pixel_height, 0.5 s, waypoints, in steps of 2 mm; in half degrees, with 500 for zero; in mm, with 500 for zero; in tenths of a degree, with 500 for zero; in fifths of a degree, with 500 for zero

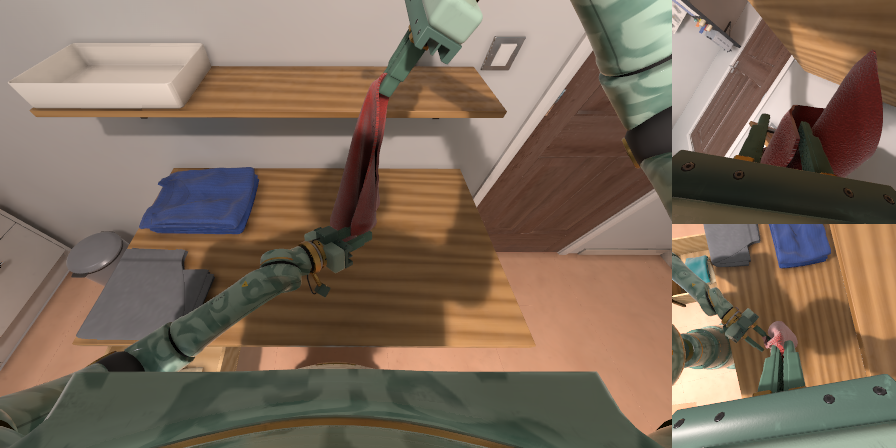R 74 165 365, -41 90 15, 2 -15 99, 3. L 57 478 315, 78 24 58, -62 37 69, 35. Base. Head 0 54. Camera 1479, 0 81 58, 100 0 0

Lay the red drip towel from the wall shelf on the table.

R387082657500500500497 L356231499500500500465 B500500500
